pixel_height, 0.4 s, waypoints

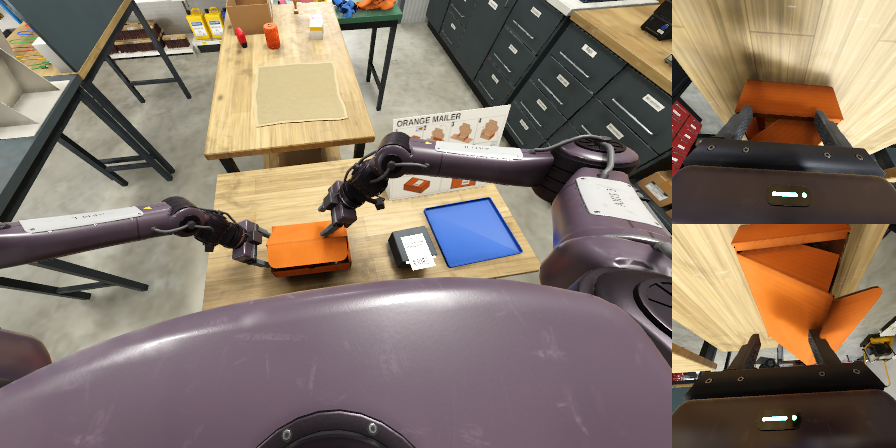R -35 571 303, -52 85 -5, 11 1 -99, 69. L -217 680 253, 43 90 5, -12 0 99, 90. Base. Head -9 63. Camera 764, 0 89 45, 100 0 0

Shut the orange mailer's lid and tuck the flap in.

R324245159499500499501 L268251070500499503501 B500501500
